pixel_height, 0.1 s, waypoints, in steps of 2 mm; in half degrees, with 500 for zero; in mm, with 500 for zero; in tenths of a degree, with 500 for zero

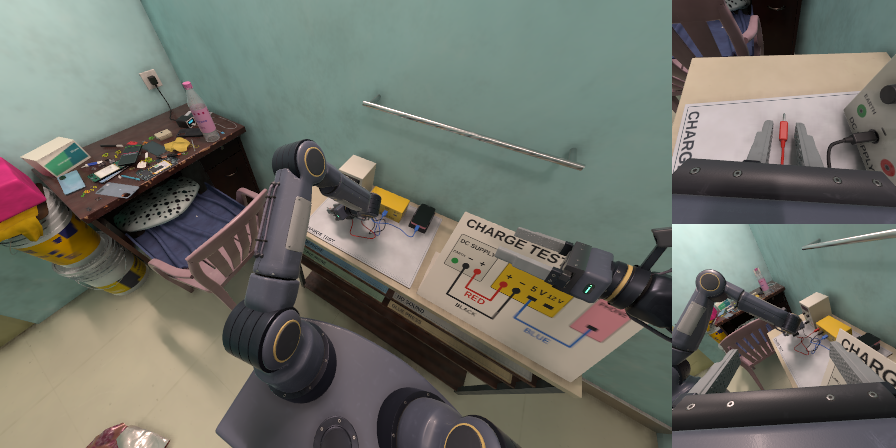R 341 361 233, -65 27 71, 76 30 58, 110. L -13 682 607, -54 66 52, 70 1 72, 26. Base. Camera 1435, 0 79 61, 100 0 0

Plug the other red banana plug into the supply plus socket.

R514242537500500500500 L332209373501500500500 B500500500
